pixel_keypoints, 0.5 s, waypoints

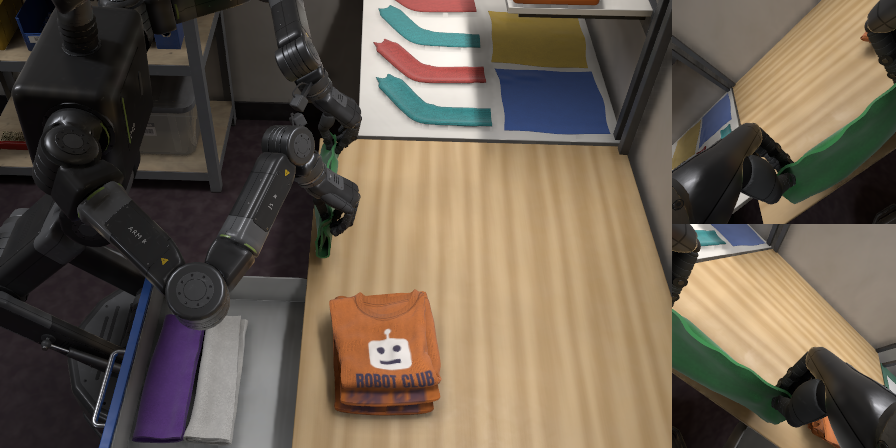R -5 -8 1493, -13 68 73, 99 7 11, 0, tips 16 33 124, 21 47 125, 4 46 125, -12 47 122, -28 49 109. L 3 -164 1634, -12 66 74, -99 -17 -2, 2, tips 14 -32 124, 21 -49 125, 4 -48 126, -12 -47 121, -27 -49 109. Base. Camera 2009, 0 -68 -74

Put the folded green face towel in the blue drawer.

R510428502495494502506495502t505544475i496475486m502488493r500500500l500501500 L512321502500385502507387502t507455476i496526485m502514492r500500500l500500500 B470443500
